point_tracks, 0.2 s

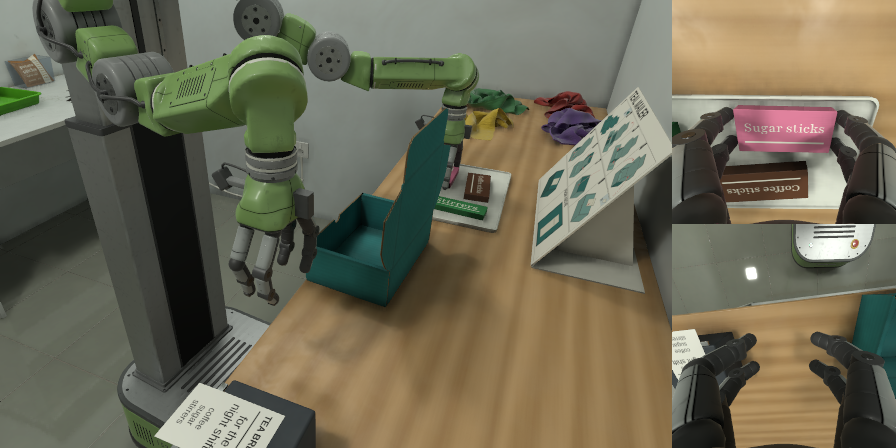R -77 68 618, -2 86 51, 47 -44 76, 60, tips 19 -38 147, 18 38 147, -18 38 147, -18 -38 146. L 283 -132 1207, -2 86 51, 42 -45 79, 112, tips 18 64 147, 18 -64 147, -18 -64 147, -18 64 147. Base. Camera 1317, 2 -86 -51
0: (272.6, 193.5, 0.557)
1: (259.2, 290.3, 0.587)
2: (293.2, 258.8, 0.648)
3: (0.019, -0.038, 0.147)
4: (0.018, 0.038, 0.147)
5: (-0.018, 0.038, 0.147)
6: (-0.018, -0.038, 0.146)
10: (450.2, 127.9, 1.146)
11: (449.0, 163.4, 1.259)
12: (437.3, 181.9, 1.155)
13: (0.018, 0.064, 0.147)
14: (0.018, -0.064, 0.147)
15: (-0.018, -0.064, 0.147)
16: (-0.018, 0.064, 0.147)
base: (0.000, 0.000, 0.000)

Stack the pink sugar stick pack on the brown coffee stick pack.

0: (272.7, 193.5, 0.557)
1: (259.3, 290.2, 0.587)
2: (293.2, 258.9, 0.648)
5: (-0.018, 0.039, 0.147)
10: (450.2, 127.9, 1.146)
11: (448.7, 163.9, 1.256)
12: (437.7, 181.3, 1.158)
13: (0.018, 0.059, 0.148)
14: (0.018, -0.056, 0.149)
15: (-0.018, -0.056, 0.149)
16: (-0.018, 0.056, 0.149)
